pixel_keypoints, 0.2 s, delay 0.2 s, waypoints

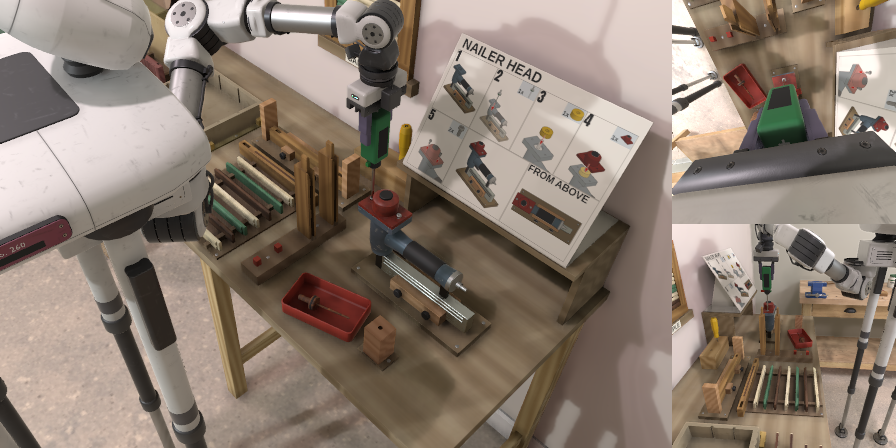R 75 -175 1234, 0 71 71, 72 -49 49, 42. Base. Camera 1110, 0 -71 -70

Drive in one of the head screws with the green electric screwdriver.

R541280499529369501548353497 B499500500
